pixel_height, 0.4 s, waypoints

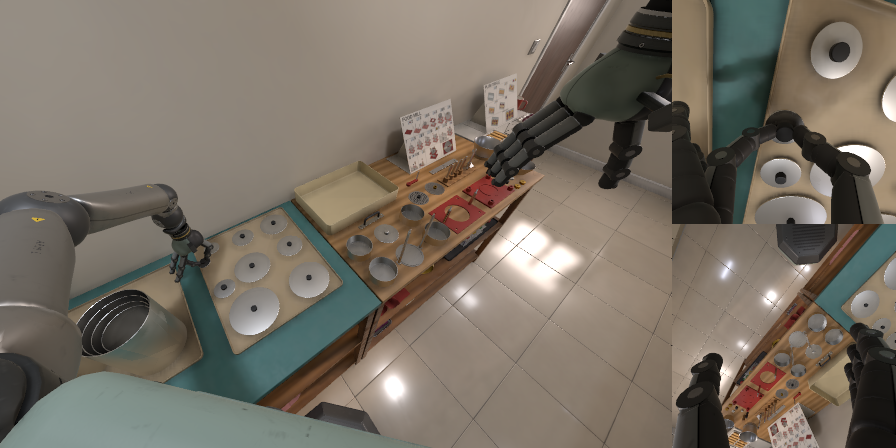R 311 204 286, 0 100 0, -98 0 18, 126, tips 0 -75 145, 23 74 147, 0 74 147, -23 74 147. L -489 733 490, 1 100 0, 70 -1 71, 14, tips 0 18 145, 23 -94 136, 0 -14 146, -23 -94 136. Base. Camera 802, 0 74 67, 100 0 0

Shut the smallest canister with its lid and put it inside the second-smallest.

R552172598500500500500t500500500 L188255116499467500486t500487495i500504502m500520491r500499498 B500500500
